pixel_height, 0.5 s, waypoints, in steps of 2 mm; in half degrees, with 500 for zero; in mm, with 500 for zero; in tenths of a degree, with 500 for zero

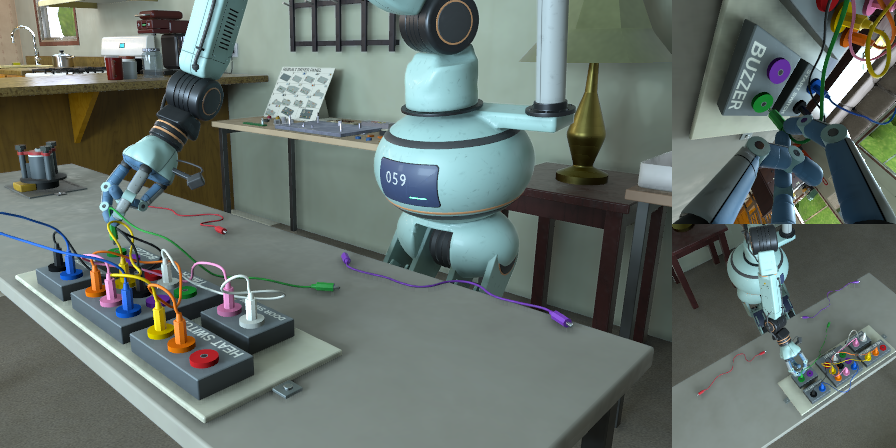R -363 265 935, -47 75 -47, -54 -66 -52, 15, tips 0 28 101, 9 3 144, -8 3 144. Base. Camera 1068, 0 28 96, 100 1 0

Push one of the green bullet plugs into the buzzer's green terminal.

R116222398502499499485t500500500i487500494m513498493 B499500500
